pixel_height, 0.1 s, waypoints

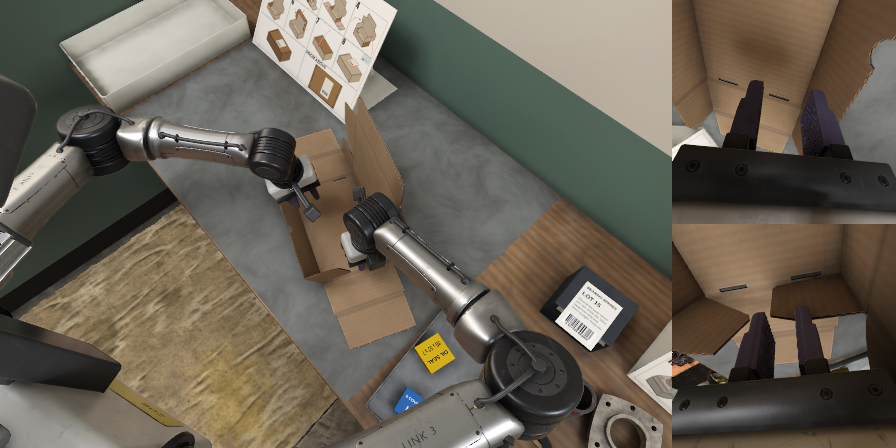R 46 796 312, 0 100 0, 94 0 34, 22. L -86 779 453, 23 97 9, -92 25 -32, 36. Base. Camera 878, -2 90 44, 100 2 0

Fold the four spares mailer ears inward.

R366258079500500498499 L284197101505500484500 B499500500
